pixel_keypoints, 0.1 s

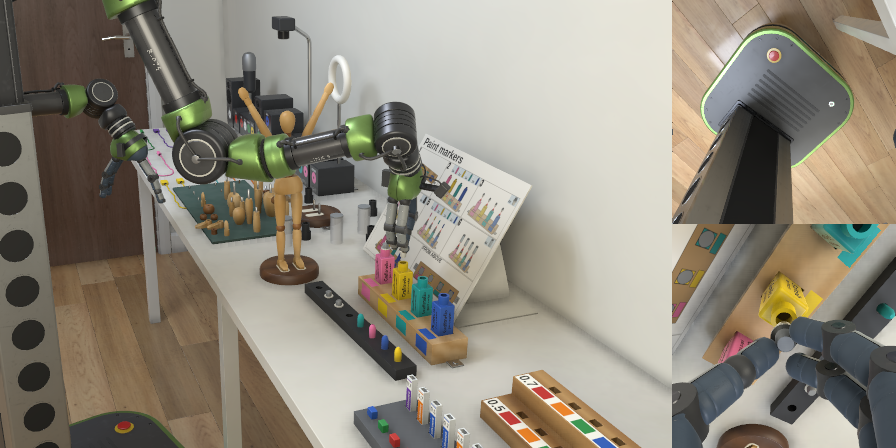R 124 32 1520, -4 95 32, -43 27 -86, 4, tips 0 -12 146, 12 12 147, -12 8 146. L -485 -72 1937, -1 94 34, 95 11 -28, 126, tips 0 75 145, 12 -74 147, -12 -74 147. Base. Camera 697, 1 -94 -34

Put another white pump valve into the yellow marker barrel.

R568433502567523499563528502t500502499i500498499m500501499 L294381500324459500271449500 B500500500
